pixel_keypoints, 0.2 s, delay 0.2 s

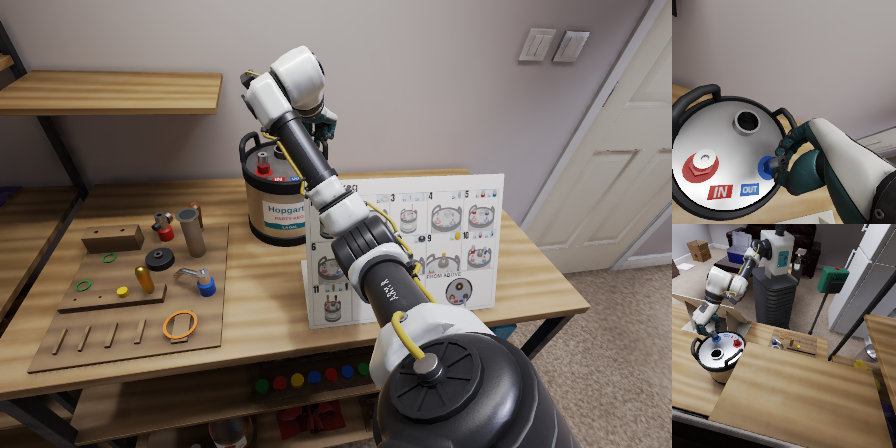R -62 -164 745, -7 75 65, 26 -62 74, 16, tips 16 32 124, 24 62 126, 6 63 125, -10 41 57, -22 40 52. Base. Head -56 38. Camera 609, 7 -75 -65

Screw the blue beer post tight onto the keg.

R474312499477398499468386498t499498500i500502500m500502500r501500501l501500501 B500500500
